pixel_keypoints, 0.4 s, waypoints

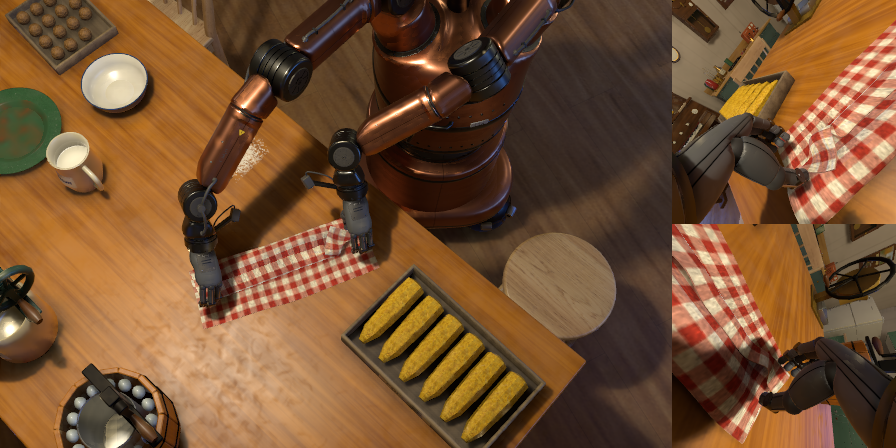R -269 134 1665, -24 49 84, 34 85 -40, 44, tips 12 11 104, 17 68 105, 3 68 105, -10 68 102. L 33 29 1697, -5 45 89, -34 -85 40, 44, tips 12 -11 105, 17 -68 105, 3 -68 105, -11 -68 102. Camera 2418, -1 -39 -92

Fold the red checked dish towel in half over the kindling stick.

R379556503369587500377628493t500500500i500500500m500500500r500499500 L513469494504492493513526494t500500500i500500500m500501500
